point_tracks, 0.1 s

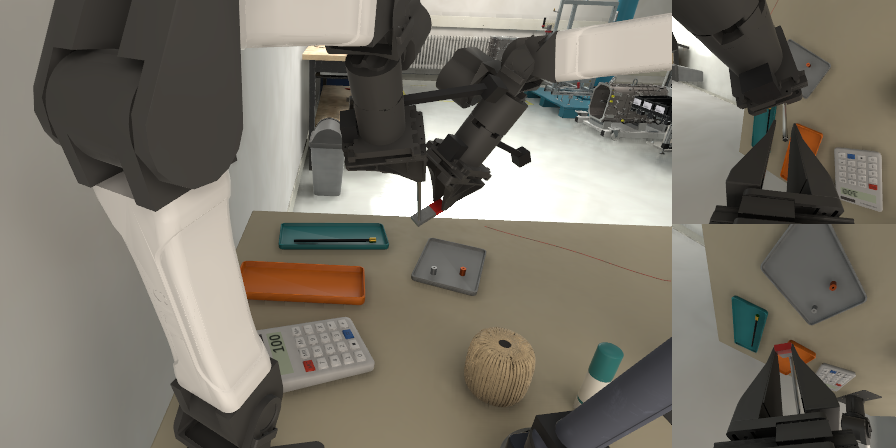R 177 -38 713, -47 71 52, 50 70 -50, 19. L 116 -76 597, 18 51 84, -2 86 -51, 22. Camera 425, 3 -88 -47
0: (490.0, 140.8, 0.650)
1: (435.1, 192.0, 0.723)
2: (449.9, 207.8, 0.703)
10: (416.9, 103.9, 0.496)
11: (420.2, 180.3, 0.586)
12: (417.8, 156.4, 0.607)

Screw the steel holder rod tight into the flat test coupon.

0: (490.0, 140.8, 0.650)
1: (436.9, 194.0, 0.720)
2: (447.9, 205.8, 0.706)
10: (417.8, 105.0, 0.494)
11: (418.9, 175.1, 0.590)
12: (420.3, 163.4, 0.600)
